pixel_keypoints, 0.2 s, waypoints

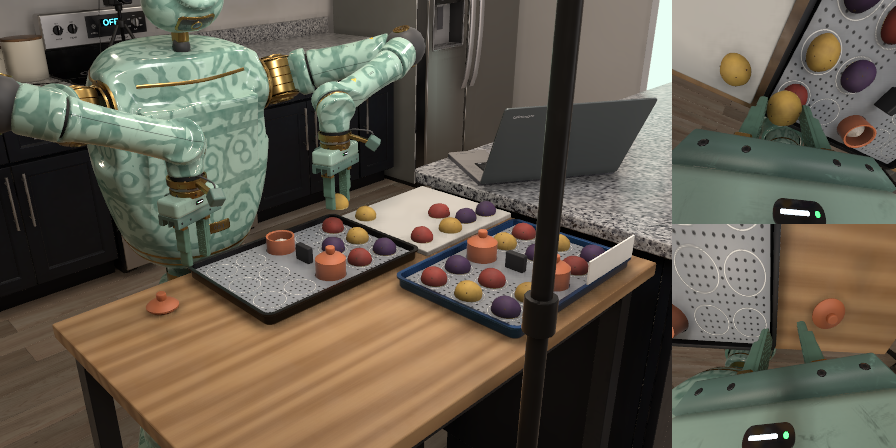R -255 54 1220, 2 91 40, -52 36 -78, 36. L 4 -52 1452, 4 92 39, -55 35 -76, 45. Base. Camera 596, -3 -92 -39

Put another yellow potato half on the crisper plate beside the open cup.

R341464476356546481331563483 L483392481478480483493466481 B500500500
